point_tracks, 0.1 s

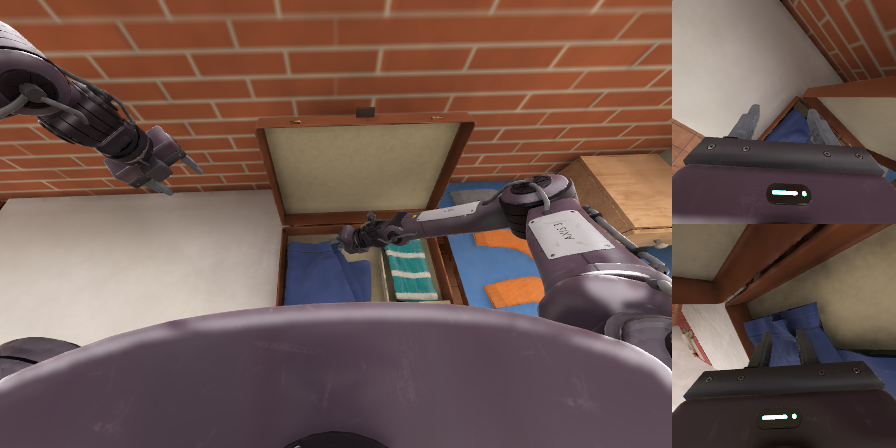R 1 73 822, -62 22 76, 74 49 46, 34. L -352 -102 511, 0 23 97, 75 -64 16, 69. Base. Camera 847, 0 -48 -88
0: (358.1, 237.2, 0.732)
1: (329.9, 239.4, 0.810)
2: (340.7, 246.0, 0.835)
10: (135.3, 149.3, 0.395)
11: (197.3, 166.7, 0.518)
12: (163.8, 190.5, 0.504)
base: (0.000, 0.000, 0.000)

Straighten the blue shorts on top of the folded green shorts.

0: (358.0, 237.1, 0.733)
1: (329.8, 239.4, 0.811)
2: (340.6, 245.9, 0.836)
10: (135.3, 149.3, 0.394)
11: (197.4, 166.7, 0.518)
12: (163.8, 190.5, 0.504)
